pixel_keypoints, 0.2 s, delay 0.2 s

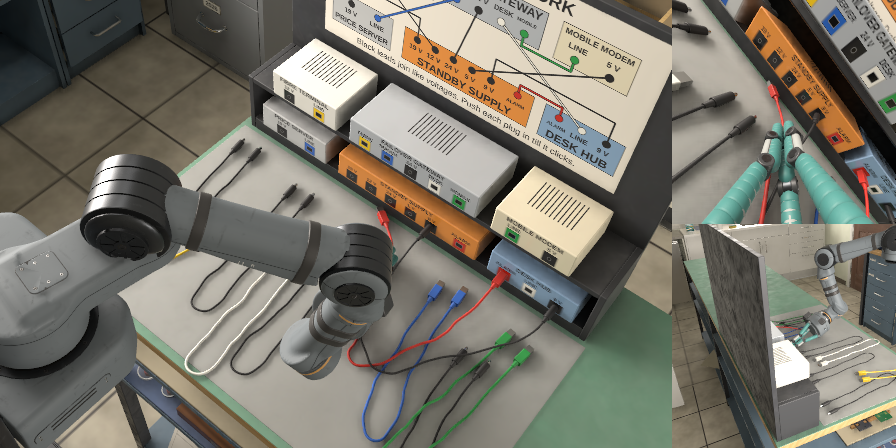R 93 57 1515, 44 -44 78, 20 -80 -57, 4. Base. Camera 1257, 4 -60 -80

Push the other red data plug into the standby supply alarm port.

R516609492544563491547552493 B500500500
